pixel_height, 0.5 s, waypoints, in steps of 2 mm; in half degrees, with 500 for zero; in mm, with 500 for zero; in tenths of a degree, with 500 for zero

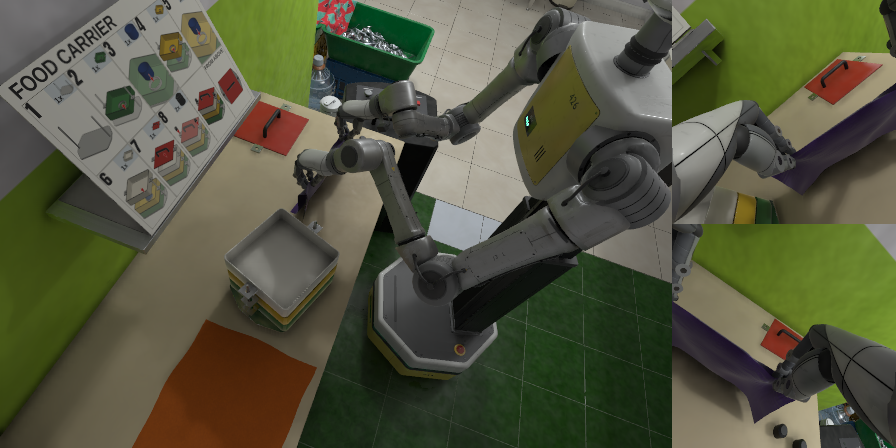R 141 852 881, -8 100 4, -91 -9 41, 0, tips 17 40 135, 24 52 135, 7 53 136, -11 51 132. L 43 851 697, -7 100 5, 88 9 -46, 0, tips 16 -38 135, 24 -52 135, 6 -53 137, -11 -52 132. Base. Camera 1817, 11 83 54, 99 -14 0

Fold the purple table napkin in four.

R333117494509514518500t502519493i498490496m499494497r500500500 L282149494512530518500t502479493i498510496m499507497r500500500 B500500500
